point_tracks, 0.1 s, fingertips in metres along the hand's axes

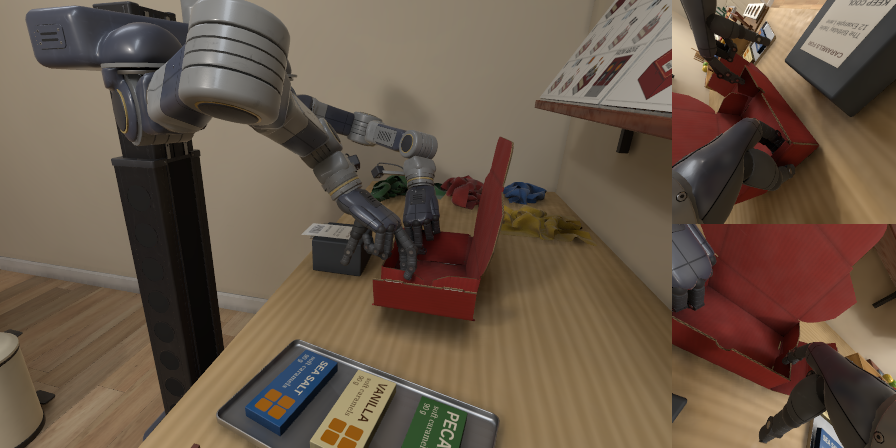R 72 73 663, -3 97 24, 91 13 -39, 96, tips 15 -13 123, 22 96 126, 6 106 125, -10 40 66, -21 39 60. L 194 54 855, 26 89 37, 33 -44 84, 5, tips 16 -36 124, 24 -56 124, 7 -56 124, -11 -44 56, -22 -41 51. Base. Camera 378, -1 -94 -34
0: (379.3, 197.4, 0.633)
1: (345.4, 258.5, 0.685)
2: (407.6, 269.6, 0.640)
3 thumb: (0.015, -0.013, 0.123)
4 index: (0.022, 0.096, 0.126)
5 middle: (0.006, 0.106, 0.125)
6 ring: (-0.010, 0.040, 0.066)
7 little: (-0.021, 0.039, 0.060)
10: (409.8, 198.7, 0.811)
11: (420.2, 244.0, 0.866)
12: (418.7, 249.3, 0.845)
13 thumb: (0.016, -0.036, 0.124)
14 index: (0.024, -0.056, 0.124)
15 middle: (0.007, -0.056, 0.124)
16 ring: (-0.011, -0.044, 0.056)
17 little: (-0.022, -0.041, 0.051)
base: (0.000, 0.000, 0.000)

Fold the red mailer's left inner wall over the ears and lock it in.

0: (379.6, 188.7, 0.630)
1: (345.5, 250.9, 0.682)
2: (408.1, 261.4, 0.636)
4 index: (0.024, 0.105, 0.124)
5 middle: (0.007, 0.106, 0.125)
10: (409.9, 199.2, 0.812)
11: (420.0, 245.1, 0.864)
12: (418.8, 249.3, 0.847)
13 thumb: (0.016, -0.051, 0.119)
14 index: (0.022, -0.047, 0.120)
15 middle: (0.007, -0.055, 0.124)
17 little: (-0.021, -0.041, 0.051)
